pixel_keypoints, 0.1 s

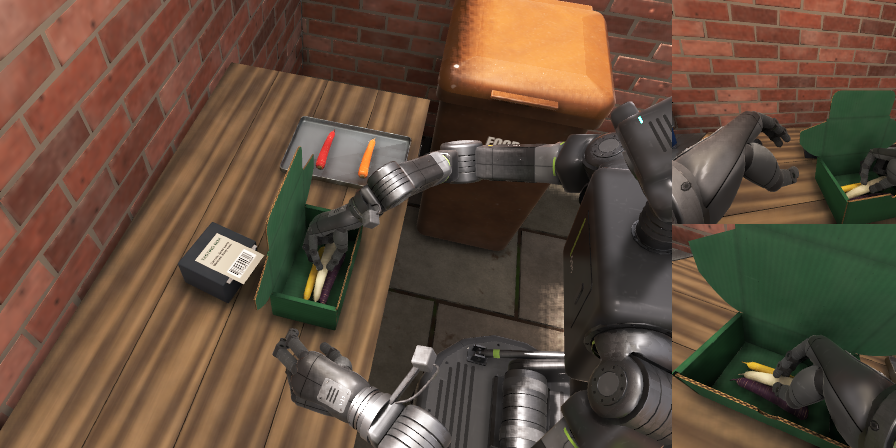R -26 81 1045, -13 87 48, -97 -21 12, 8, tips 15 33 124, 24 51 125, 7 59 125, -11 43 56, -22 42 51. L -41 185 778, -27 -21 94, 89 32 32, 40, tips 15 -19 124, 24 -74 126, 6 -75 125, -10 -40 66, -21 -39 59. Base. Camera 935, 3 -60 -80

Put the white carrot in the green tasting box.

R494484504491560504482557503t498516494i500500500m498486493r500500500l500500500 L492737500489685499456672501t500500500i500500500m500500500r500500500l500500500
